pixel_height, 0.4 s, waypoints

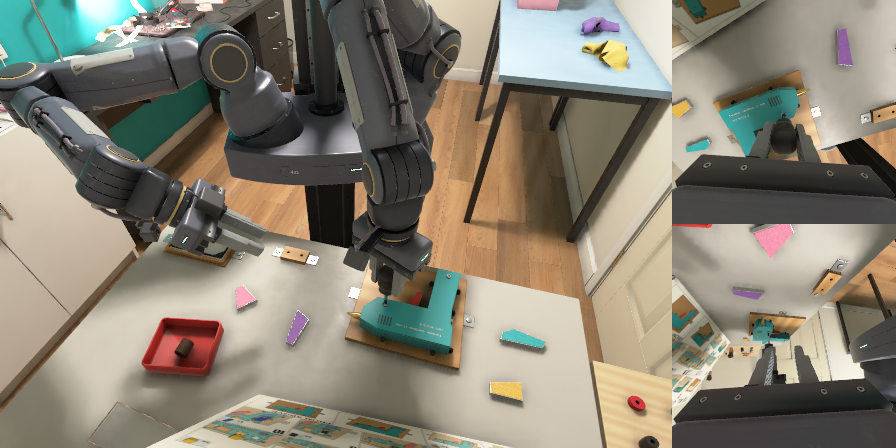R -142 453 431, 78 62 4, -5 0 100, 30. L 72 506 383, 2 100 3, -74 -1 68, 31. Base. Camera 616, -2 70 72, 100 2 0

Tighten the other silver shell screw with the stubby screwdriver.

R255239163500500500500 L386280107499614500469 B500500500
